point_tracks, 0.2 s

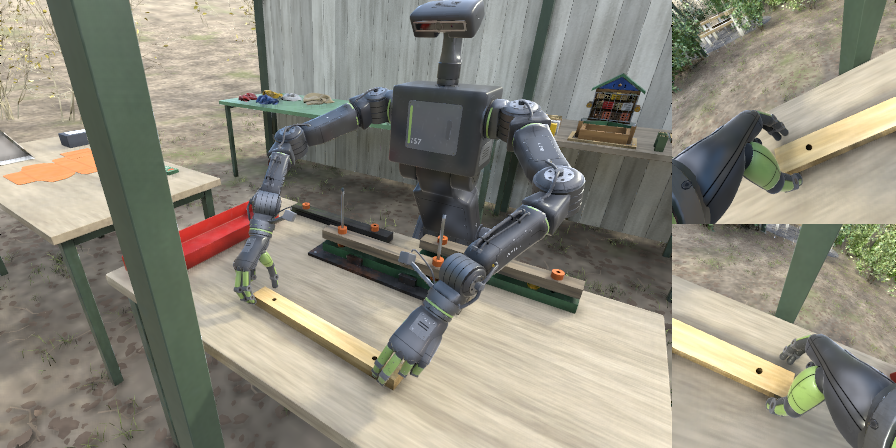R -185 169 952, 26 93 27, -63 37 -69, 63, tips 15 8 125, 24 86 126, 6 86 126, -10 41 66, -21 39 59. L 108 271 738, -24 76 60, 62 -36 70, 63, tips 15 -8 125, 24 -86 125, 6 -86 126, -10 -40 66, -21 -40 59. Base. Camera 1399, 0 -89 -45
0: (246.7, 246.5, 0.920)
1: (274.0, 282.0, 0.981)
2: (248.9, 298.2, 0.924)
3: (0.015, 0.008, 0.125)
4: (0.024, 0.086, 0.126)
5: (0.006, 0.086, 0.126)
6: (-0.010, 0.041, 0.066)
7: (-0.021, 0.039, 0.059)
10: (412.4, 324.6, 0.666)
11: (400.8, 349.0, 0.767)
12: (378.9, 375.0, 0.709)
13: (0.015, -0.008, 0.125)
14: (0.024, -0.086, 0.125)
15: (0.006, -0.086, 0.126)
16: (-0.010, -0.040, 0.066)
17: (-0.021, -0.040, 0.059)
base: (0.000, 0.000, 0.000)

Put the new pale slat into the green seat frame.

0: (247.0, 252.2, 0.927)
1: (272.8, 288.0, 0.984)
2: (250.4, 302.7, 0.933)
3: (0.015, 0.012, 0.125)
4: (0.024, 0.082, 0.126)
5: (0.006, 0.081, 0.126)
7: (-0.021, 0.039, 0.060)
10: (411.6, 331.2, 0.673)
11: (399.0, 356.0, 0.771)
12: (379.7, 379.2, 0.719)
13: (0.015, -0.012, 0.125)
14: (0.024, -0.081, 0.125)
15: (0.006, -0.081, 0.126)
16: (-0.010, -0.040, 0.065)
